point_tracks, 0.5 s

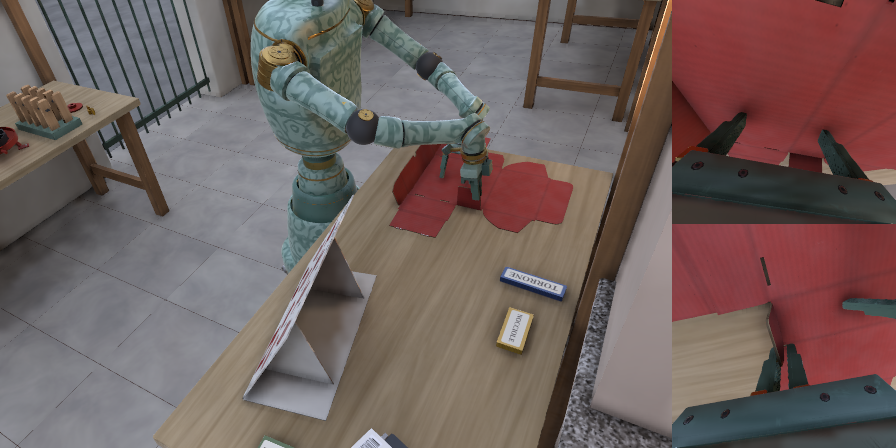R 409 -88 1471, 23 76 60, 47 -63 62, 10. L 389 -146 1603, -16 96 23, 87 25 -43, 100. Base. Camera 978, -10 -76 -64
0: (473.2, 158.0, 1.399)
1: (474.4, 196.0, 1.461)
2: (477.5, 189.7, 1.480)
10: (466.6, 139.0, 1.576)
11: (476.9, 181.0, 1.577)
12: (440.0, 173.0, 1.629)
base: (0.000, 0.000, 0.000)

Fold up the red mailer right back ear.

0: (473.5, 158.3, 1.401)
1: (475.1, 195.9, 1.464)
2: (477.1, 191.9, 1.477)
10: (465.7, 142.3, 1.582)
11: (475.6, 184.2, 1.584)
12: (439.1, 175.8, 1.637)
